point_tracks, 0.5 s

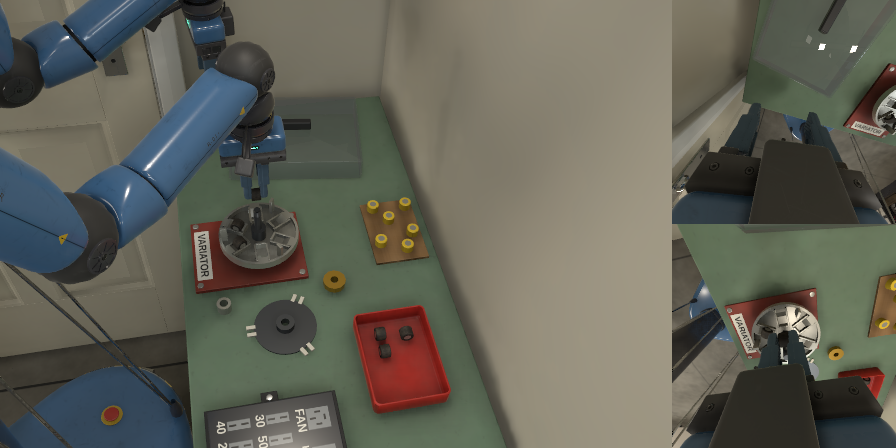R -126 -58 1075, -3 64 77, 98 -13 15, 14. L -216 -259 1184, -3 64 76, 33 73 -60, 60. Base. Camera 908, 3 -64 -76
0: (249.3, 128.6, 0.983)
1: (243.3, 187.3, 1.072)
2: (264.9, 184.8, 1.077)
10: (201.6, 11.1, 1.093)
11: (214.8, 86.6, 1.160)
12: (204.6, 58.8, 1.208)
base: (0.000, 0.000, 0.000)

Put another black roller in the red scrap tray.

0: (294.5, 165.2, 0.922)
1: (288.6, 223.9, 1.013)
2: (302.0, 222.2, 1.016)
10: (201.6, 11.1, 1.092)
11: (214.8, 86.7, 1.160)
12: (204.6, 58.8, 1.208)
